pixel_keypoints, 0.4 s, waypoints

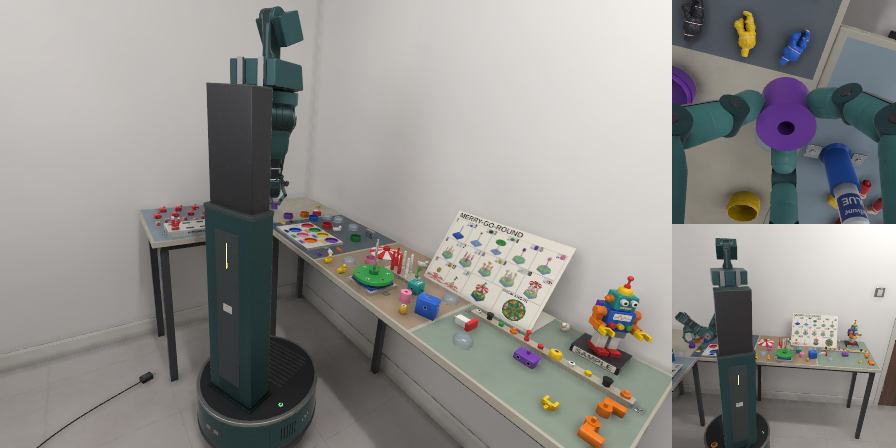R -326 -112 1742, -9 95 31, -94 3 -35, 31, tips 0 -23 151, 22 13 151, -20 11 151. Base. Camera 1391, 9 -94 -32

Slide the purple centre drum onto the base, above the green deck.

R457440452461475451453475455t500519490i475486486m525486485 B500500500
